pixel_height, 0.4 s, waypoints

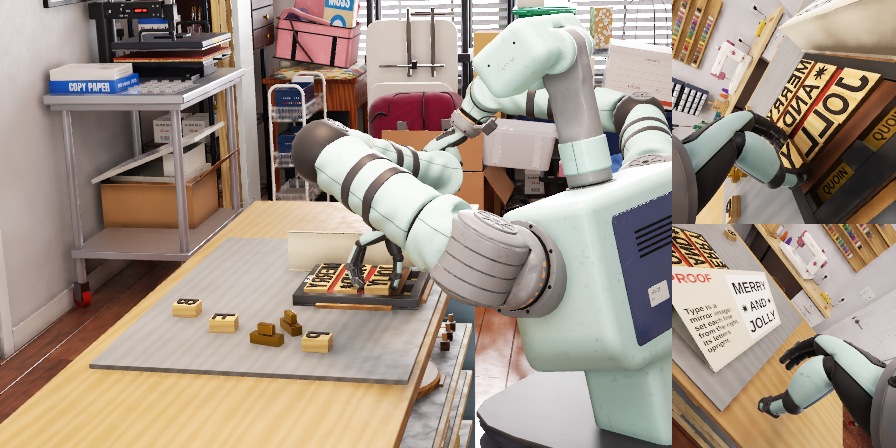R 182 497 2106, 0 100 0, -99 0 11, 53, tips 13 6 104, 18 72 105, 3 72 106. L 47 575 1759, -4 98 -17, 97 0 -23, 39, tips 13 -11 105, 18 -63 106, 3 -63 105. Base. Camera 617, -1 26 97, 100 3 0

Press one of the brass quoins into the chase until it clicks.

R438185120500500500501t500500500i500500500m500500500 L375269065500500500514t500505500i500490500m500491500 B500500500
